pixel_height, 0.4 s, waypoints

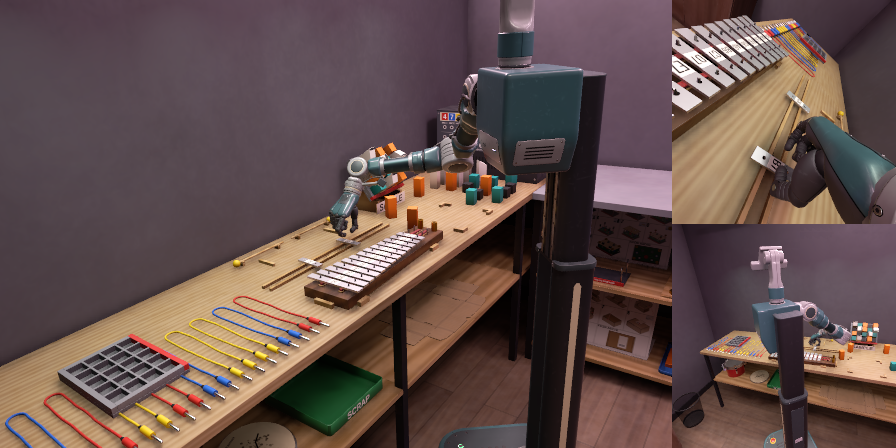R -2 633 1643, 0 100 -1, -62 0 -79, 14, tips 17 27 106, 17 67 108, 7 43 74, -10 40 66, -21 39 60. Base. Camera 670, -2 34 94, 100 6 0

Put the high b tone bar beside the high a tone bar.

R348242010501501500501t500500500i500500500m500500499r500500500l500500500 B500500500
